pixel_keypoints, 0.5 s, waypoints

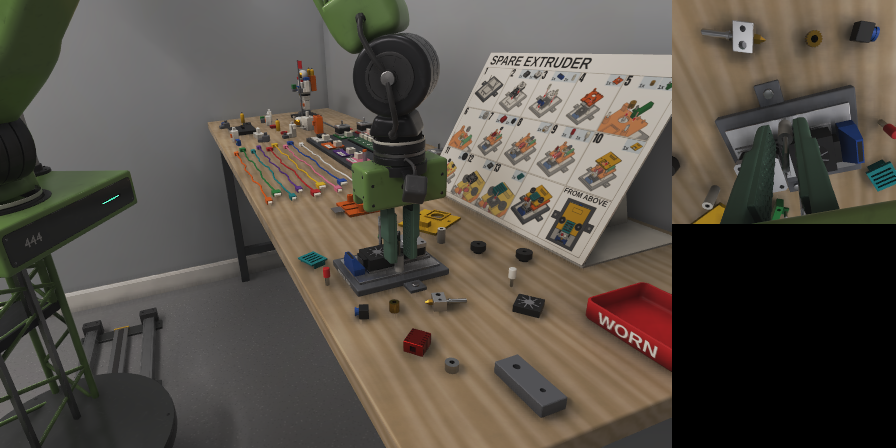R 88 49 612, 7 92 38, -94 19 -29, 18. Base. Camera 317, -7 -92 -38

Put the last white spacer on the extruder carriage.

R565362477578493477552500480 B500500500
